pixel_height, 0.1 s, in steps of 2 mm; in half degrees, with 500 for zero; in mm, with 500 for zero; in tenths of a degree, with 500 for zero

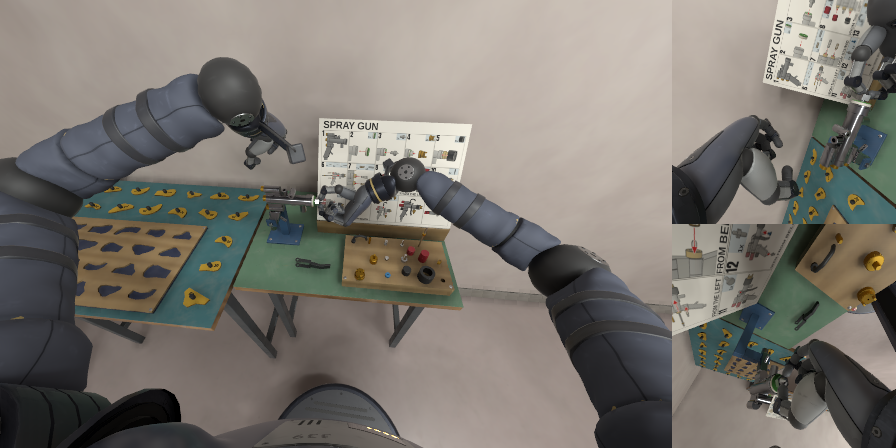R -49 375 414, -99 -7 12, -9 97 -22, 6, tips 16 32 107, 19 60 108, 6 45 63, -10 43 56, -22 42 51. L -165 271 443, -47 85 23, -44 0 -90, 18, tips 17 -24 106, 17 -70 107, 6 -43 75, -10 -40 66, -22 -39 60. Base. Camera 1394, 0 74 67, 100 0 0

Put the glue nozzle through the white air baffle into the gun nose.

R314201510443495507494t501503498i501496498m500500500r500499500l501499500 L261158561500500500499t500500500i500500500m500500500r500500500l500500500 B500500500
